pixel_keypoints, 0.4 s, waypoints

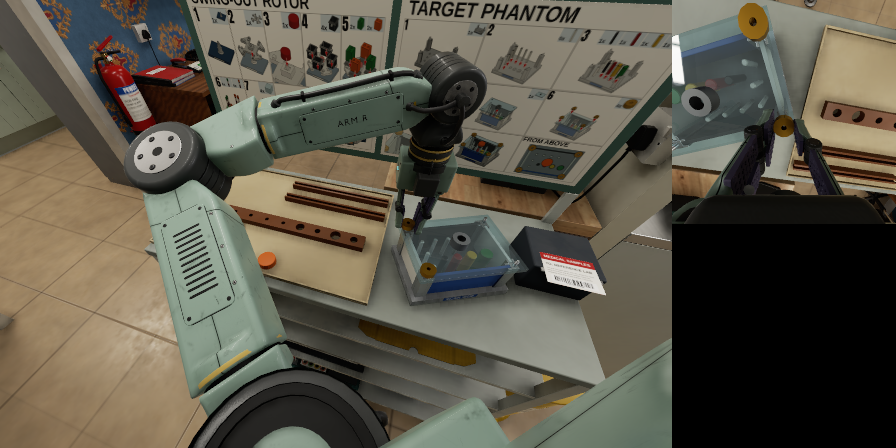R 145 -9 513, 0 68 74, -99 -9 9, 24. Base. Head -23 47. Camera 1346, 0 -68 -73

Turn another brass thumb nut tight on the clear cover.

R586418498579495494564489503 B500500500
